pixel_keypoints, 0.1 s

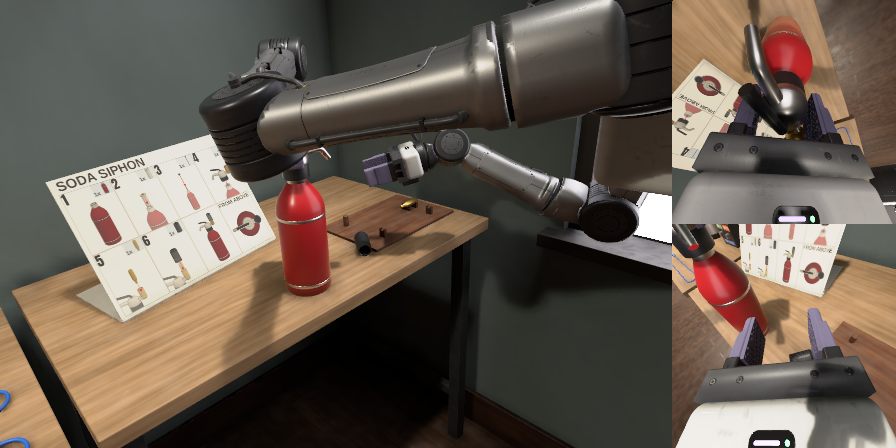R 75 -111 1032, -95 28 13, 0 -42 91, 54. L -77 -123 897, 8 91 40, -1 40 -92, 52. Base. Camera 518, -8 -91 -40

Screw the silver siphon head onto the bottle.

R588396500 L451305500452410509465396494 B500500500
